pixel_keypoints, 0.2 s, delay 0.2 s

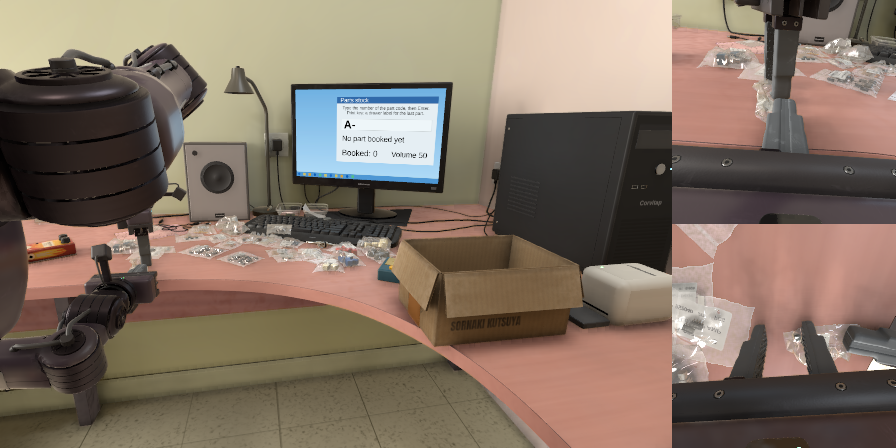R -434 77 855, -1 96 27, 44 25 -86, 33. L -413 99 791, -17 -23 96, 99 -4 16, 0. Camera 321, 1 -96 -26

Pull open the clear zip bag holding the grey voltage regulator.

R303474500311544497311555504 L283603500310568500300569500
